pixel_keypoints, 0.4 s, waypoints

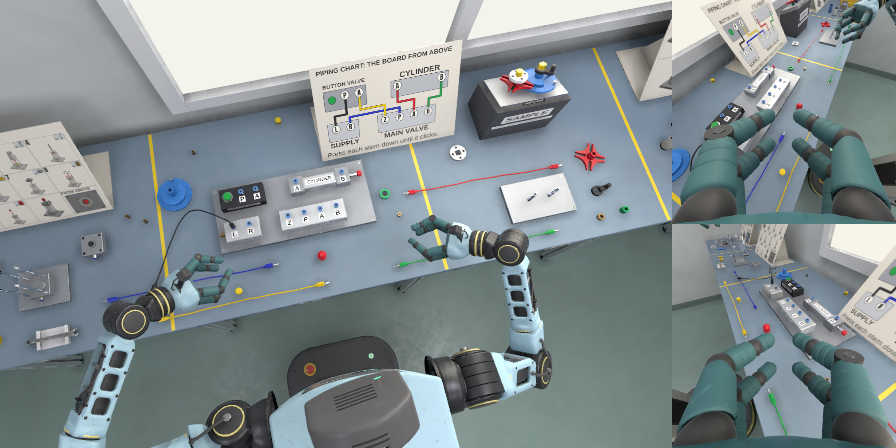R 201 32 1129, -86 -9 50, 25 -93 27, 17, tips 19 -17 131, 19 17 131, -19 17 131, -19 -17 131. L -259 106 1021, 64 -35 69, 63 75 -21, 18, tips 19 17 131, 19 -17 131, -19 -17 131, -19 17 131. Base. Camera 1302, 0 -28 -96

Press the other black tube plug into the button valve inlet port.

R627526499578526501580509499t500501500i500500500m500500500r500500500 L336605501387577501379561500t500500500i500500500m500500500r500500500 B511580501
